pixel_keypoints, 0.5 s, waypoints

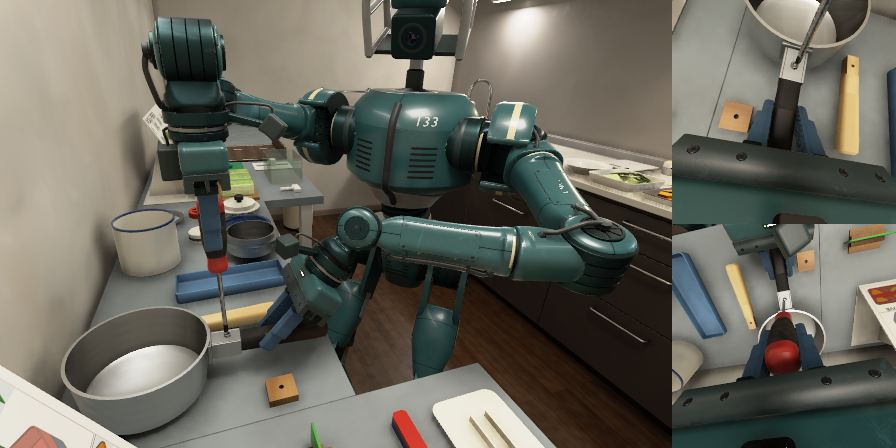R -157 13 462, -3 92 40, 38 38 -84, 29. L -102 163 546, -66 75 9, -33 -39 86, 27. Base. Camera 1280, 3 -91 -40

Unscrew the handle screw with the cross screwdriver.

R365381500368523457384523547 L483573498430655477432667520 B500500500
